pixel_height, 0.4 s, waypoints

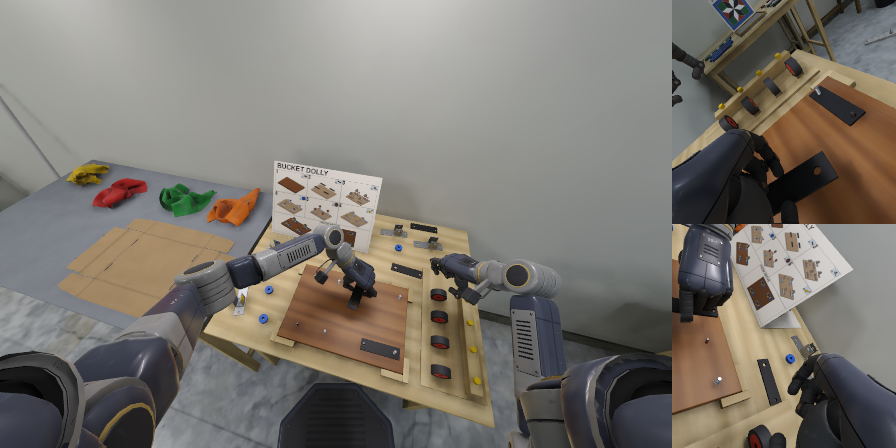R 307 598 298, -1 100 0, -42 0 91, 27, tips 16 18 107, 16 76 107, 6 44 74, -10 40 66, -22 39 59. L 72 689 309, -2 100 -4, -92 0 40, 16, tips 17 -25 107, 18 -67 108, 6 -45 64, -10 -42 56, -22 -42 51. Base. Head 0 49. Camera 758, 0 75 66, 100 0 0

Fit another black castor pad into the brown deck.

R442282160500500500501t500500500i500500500m500500500r500500500l500500499 L365291070499449500485t500488495i502512495m500500500r500499501l500500500 B500500500 E499500
